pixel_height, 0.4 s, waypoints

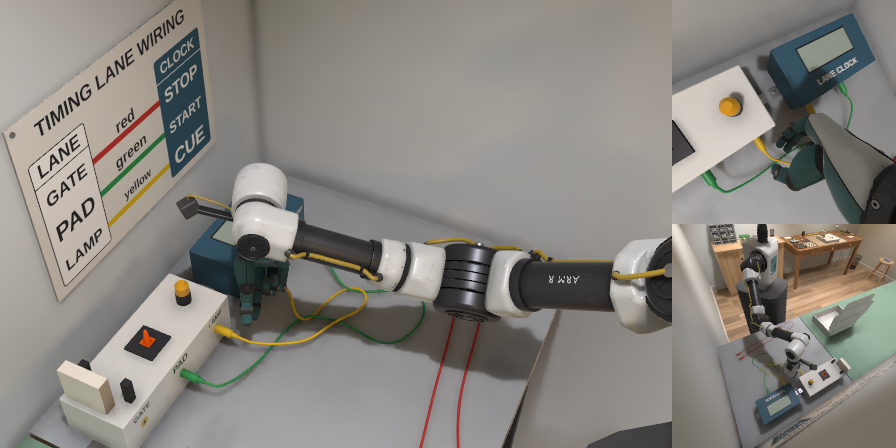R -128 979 848, -8 82 -56, 2 57 82, 24, tips 15 27 124, 24 66 125, 7 67 125, -10 41 64, -21 39 58. Base. Camera 1052, 0 68 73, 100 -1 0

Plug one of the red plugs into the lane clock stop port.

R261304086500437507499t500500500i500501500m500501500r500499502l500500501
